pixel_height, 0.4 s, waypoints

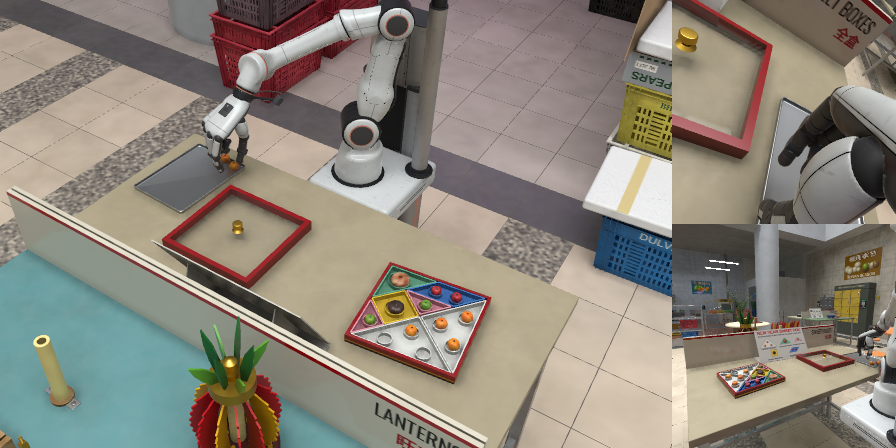R -284 1277 1730, 0 100 -2, -73 -1 -68, 27, tips 22 33 177, 21 100 179, 9 62 105, -14 57 94, -30 56 85. Base. Camera 1348, 2 66 75, 100 -2 0

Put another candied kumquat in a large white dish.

R222145068502509500499t500500500i500499500m500500500r500499499l500500499 B500500500
